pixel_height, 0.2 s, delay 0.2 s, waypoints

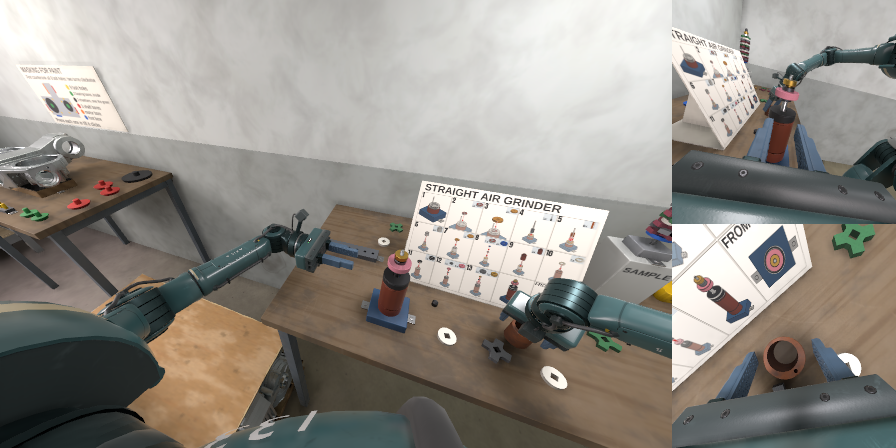R 444 517 270, 31 92 26, 64 1 -77, 75. L 35 391 377, 94 1 -35, -35 0 -94, 30. Base. Camera 558, 0 61 80, 100 0 0

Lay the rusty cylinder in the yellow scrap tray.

R523328041500500500450 L350258167500500500500 B500500500
